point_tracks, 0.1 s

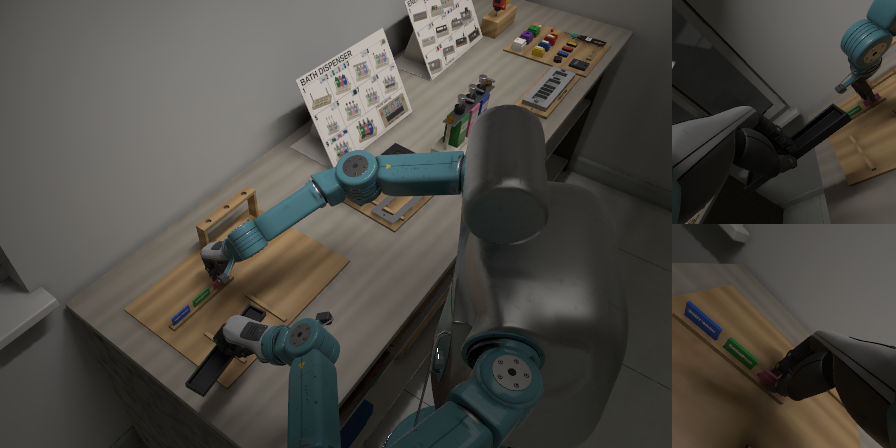R -289 130 1401, -2 68 73, -80 -45 40, 1, tips 15 38 125, 25 53 126, 7 54 125. L -185 233 1045, -33 55 77, 85 52 0, 0, tips 15 -39 124, 25 -53 126, 6 -55 125. Base. Camera 1139, 1 -70 -72
0: (212.2, 243.7, 1.313)
1: (221.9, 277.4, 1.397)
2: (215.9, 273.4, 1.405)
3: (0.015, 0.038, 0.125)
4: (0.025, 0.053, 0.126)
5: (0.007, 0.054, 0.125)
10: (249.1, 322.2, 0.953)
11: (239.6, 351.5, 1.045)
12: (230.4, 345.9, 1.045)
13: (0.015, -0.039, 0.124)
14: (0.025, -0.053, 0.126)
15: (0.006, -0.055, 0.125)
base: (0.000, 0.000, 0.000)

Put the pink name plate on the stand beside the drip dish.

0: (211.1, 235.4, 1.296)
1: (220.9, 269.9, 1.380)
2: (214.9, 266.2, 1.387)
3: (0.015, 0.045, 0.123)
4: (0.023, 0.049, 0.125)
5: (0.006, 0.053, 0.125)
10: (249.2, 322.1, 0.953)
11: (239.7, 351.4, 1.045)
12: (230.5, 345.8, 1.045)
13: (0.017, -0.052, 0.120)
14: (0.023, -0.045, 0.123)
15: (0.006, -0.049, 0.122)
